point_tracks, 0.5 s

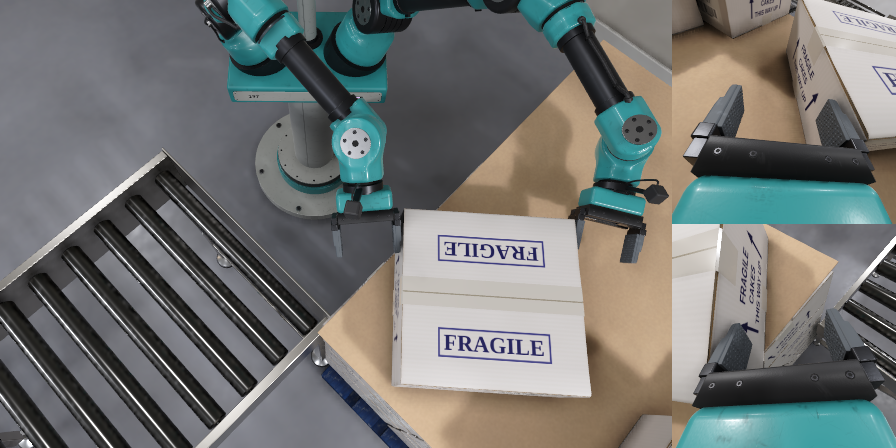R 57 39 899, 9 96 28, -100 8 6, 91. L 472 46 896, -24 97 -6, -97 -24 3, 91. Camera 2102, 1 -33 -94
0: (361.5, 178.9, 0.865)
1: (397.8, 242.3, 0.895)
2: (335.8, 247.0, 0.902)
10: (614.0, 183.7, 0.904)
11: (569.4, 241.0, 0.897)
12: (630.7, 256.2, 0.894)

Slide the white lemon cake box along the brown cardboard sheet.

0: (363.5, 198.5, 0.854)
1: (400.9, 262.3, 0.883)
2: (336.4, 266.7, 0.891)
10: (610.8, 203.9, 0.892)
11: (563.8, 261.0, 0.885)
12: (627.6, 278.0, 0.881)
